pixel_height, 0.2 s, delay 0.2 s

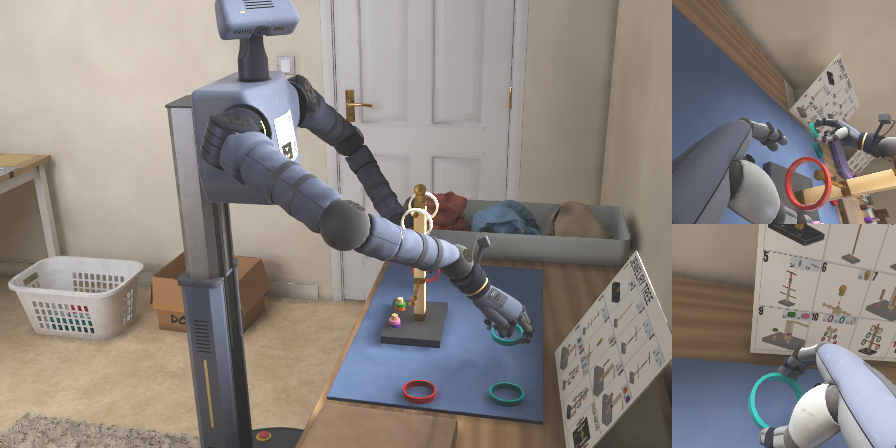R 352 814 1458, 14 92 36, 83 9 -55, 63, tips 15 7 125, 24 85 125, 7 85 125, -10 42 56, -22 42 51. L 214 780 1794, -24 0 -97, -94 -26 23, 86, tips 15 4 124, 24 -97 126, 6 -98 125, -10 -40 66, -21 -39 59. Base. Camera 892, -1 35 94, 100 4 0

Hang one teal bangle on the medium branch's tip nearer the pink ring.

R487319107534507500486t505545488i498474496m499476494r500502499l500500500 L427259111500500500501t500500500i500499500m500500500r500500500l501500500 B500500500
